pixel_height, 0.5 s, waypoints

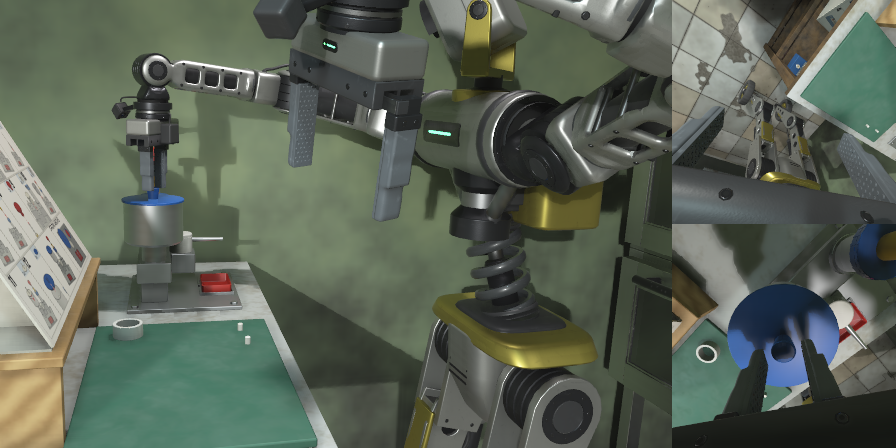R -338 176 1252, 0 100 1, 27 -1 96, 34. L 6 65 544, -7 97 24, -59 -24 77, 110. Base. Camera 416, 1 19 98, 100 -4 0

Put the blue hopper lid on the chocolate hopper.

R184165280 L340175351 B500500500
